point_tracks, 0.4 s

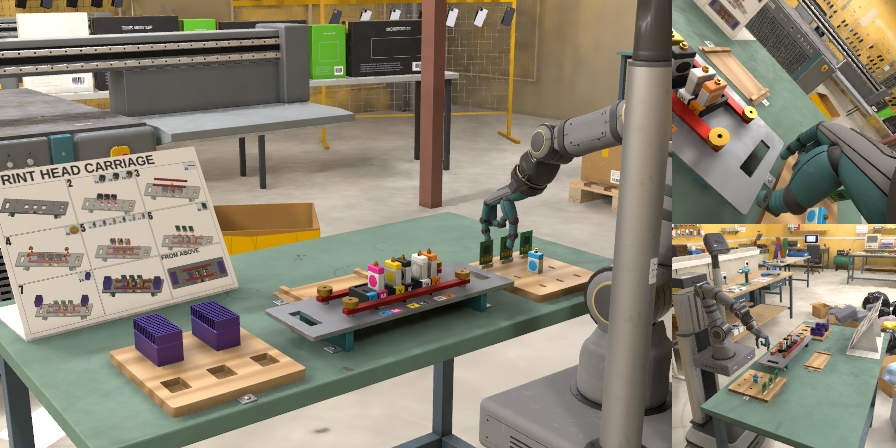R 298 27 1586, 0 97 25, -57 -21 80, 28, tips 12 11 104, 12 67 105, 5 36 62. Base. Camera 1390, -1 -97 -26
0: (500.8, 173.2, 1.556)
1: (507.1, 240.6, 1.567)
2: (488.2, 234.7, 1.606)
3: (0.012, 0.011, 0.104)
4: (0.012, 0.067, 0.105)
5: (0.005, 0.036, 0.062)
base: (0.000, 0.000, 0.000)

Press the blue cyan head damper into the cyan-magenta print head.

0: (529.7, 171.5, 1.649)
1: (536.4, 235.0, 1.660)
2: (517.5, 229.8, 1.699)
3: (0.012, 0.010, 0.104)
